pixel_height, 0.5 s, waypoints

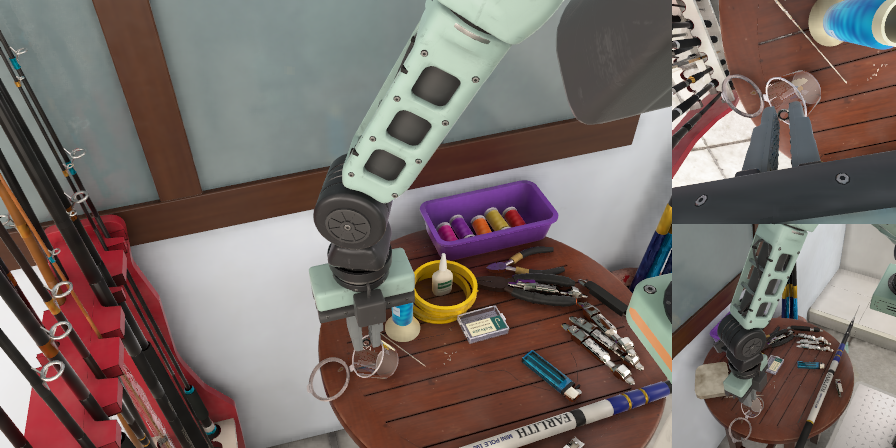R -11 636 489, 0 100 1, 98 0 22, 11. Camera 713, -5 67 74, 100 7 0

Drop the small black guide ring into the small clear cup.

R365333084500500500524
